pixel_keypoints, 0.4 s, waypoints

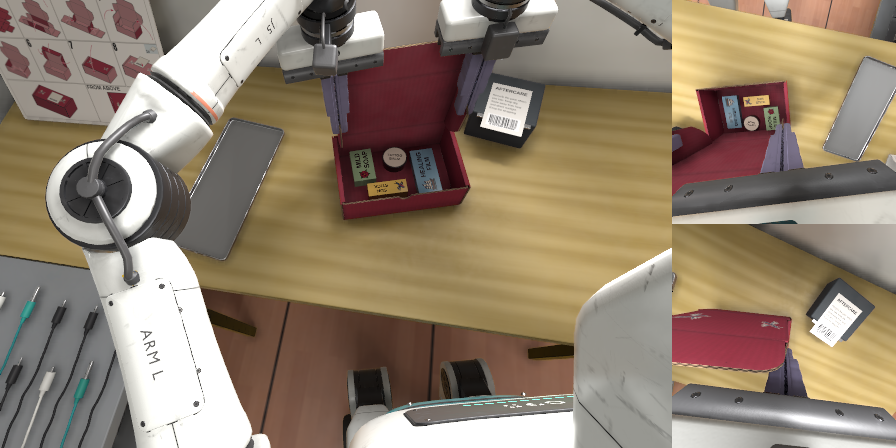R 208 -193 567, 9 42 90, 99 -10 -5, 2. L 5 -164 573, 9 41 91, -98 18 1, 2. Base. Camera 643, -8 -39 -92

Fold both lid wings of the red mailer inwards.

R653294501621353518631352518 L503328501500381517510378517 B500500500
